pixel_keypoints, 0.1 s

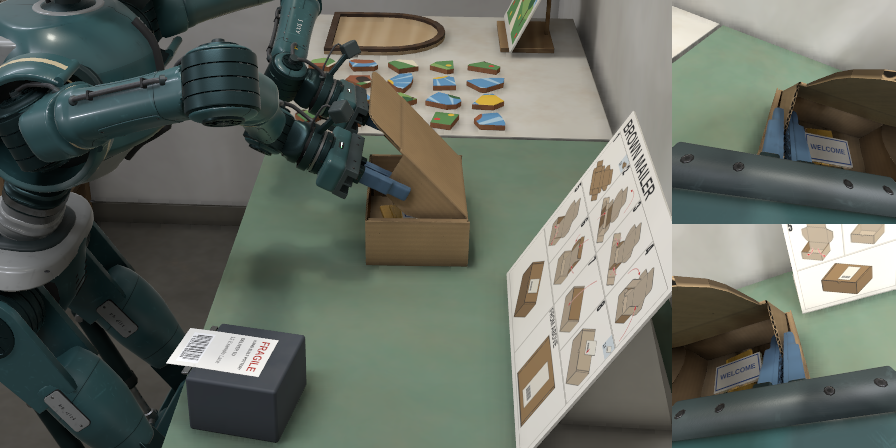R 94 -50 1565, 90 41 14, -10 52 -85, 2. L 106 -149 1741, 90 39 18, 1 41 -91, 4. Base. Camera 814, -1 -88 -47

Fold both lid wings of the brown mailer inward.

R489394499564441499563450501 L498316500566367496564355505 B500500500
